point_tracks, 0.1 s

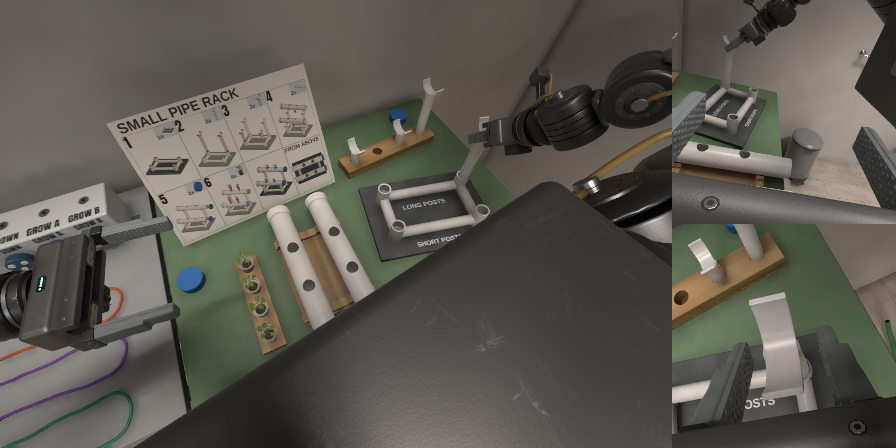R 328 -192 663, -14 -16 98, 98 -18 11, 48. L -203 48 355, 94 -26 24, 35 78 -53, 110. Base. Head -33 59. Camera 662, 0 -52 -85
0: (526.0, 127.0, 0.545)
1: (470.2, 137.7, 0.659)
2: (499.0, 133.2, 0.667)
10: (42.5, 295.9, 0.327)
11: (164.5, 315.9, 0.321)
12: (159.5, 221.1, 0.389)
base: (0.000, 0.000, 0.000)
head: (-0.571, 1.024)

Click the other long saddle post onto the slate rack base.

0: (540.3, 124.5, 0.514)
1: (479.0, 136.2, 0.628)
2: (509.1, 131.4, 0.635)
10: (42.3, 296.5, 0.326)
11: (164.3, 316.5, 0.321)
12: (159.4, 221.5, 0.389)
